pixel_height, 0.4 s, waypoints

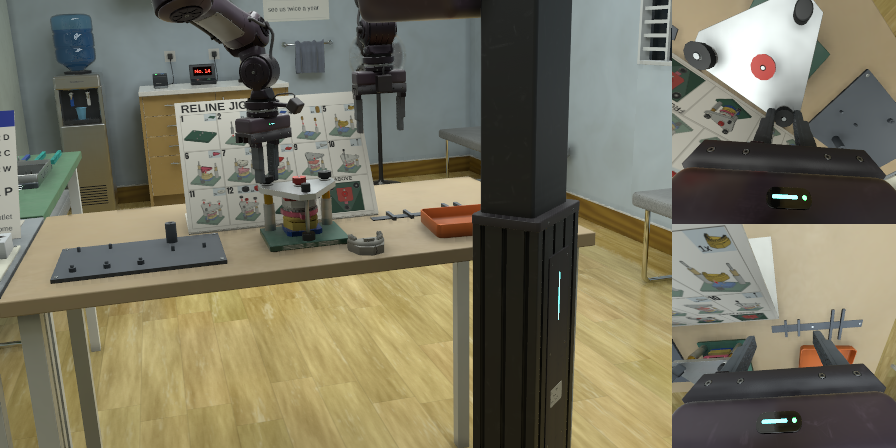R 88 217 1648, 0 100 0, 97 0 25, 82. L -154 285 1482, 0 100 0, -66 0 -75, 26. Base. Camera 413, -1 26 97, 100 5 0

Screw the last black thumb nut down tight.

R379125196 L266175128500600500474 B500500500
